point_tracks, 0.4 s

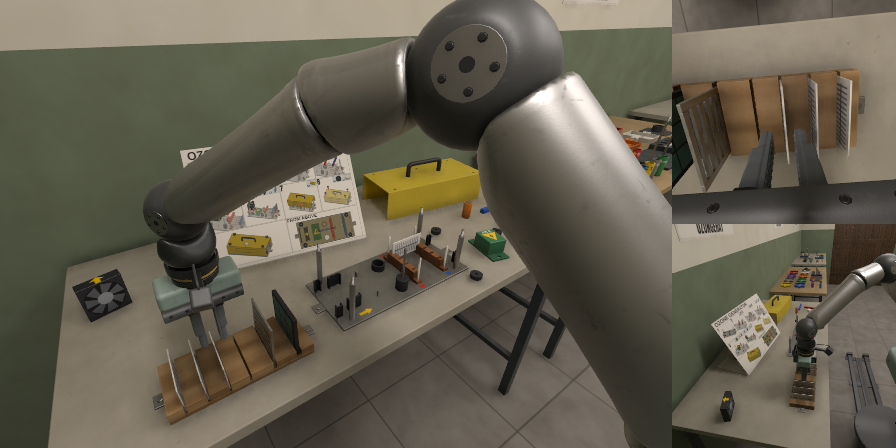R -196 175 537, 1 86 50, -85 27 -45, 19. Base. Camera 511, -1 -86 -51
0: (195.2, 273.5, 0.477)
1: (223.8, 328.0, 0.546)
2: (199.2, 338.2, 0.528)
base: (0.000, 0.000, 0.000)

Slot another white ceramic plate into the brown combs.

0: (198.8, 286.1, 0.488)
1: (226.5, 337.8, 0.558)
2: (202.4, 348.2, 0.540)
